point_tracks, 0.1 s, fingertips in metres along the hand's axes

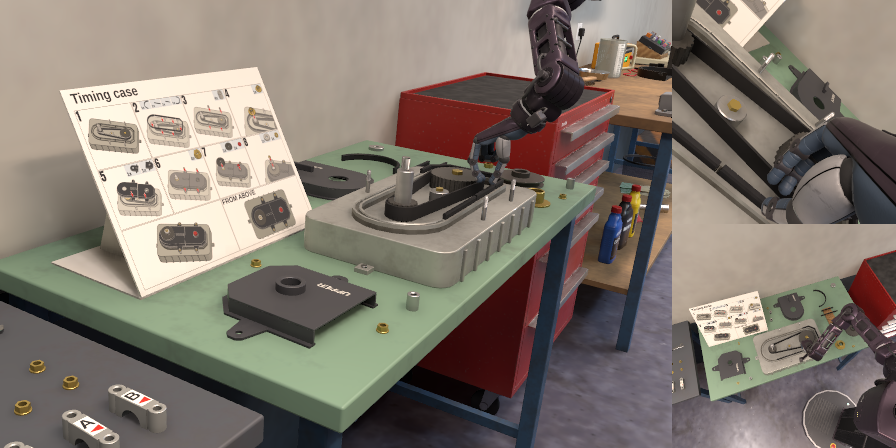R 270 -84 1341, -7 94 33, -85 -23 47, 9, tips 12 29 104, 20 51 105, 6 50 105, -8 34 55, -18 33 50. Base. Camera 455, 7 -94 -33
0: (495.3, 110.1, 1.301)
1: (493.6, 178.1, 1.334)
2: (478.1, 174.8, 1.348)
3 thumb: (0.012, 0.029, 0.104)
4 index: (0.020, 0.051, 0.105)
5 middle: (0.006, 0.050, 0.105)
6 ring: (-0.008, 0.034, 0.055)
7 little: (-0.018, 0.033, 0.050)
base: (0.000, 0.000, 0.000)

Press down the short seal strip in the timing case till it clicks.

0: (495.2, 111.9, 1.302)
1: (491.2, 179.3, 1.337)
2: (480.2, 176.9, 1.347)
3 thumb: (0.012, 0.033, 0.105)
4 index: (0.020, 0.046, 0.105)
5 middle: (0.006, 0.045, 0.105)
7 little: (-0.017, 0.033, 0.050)
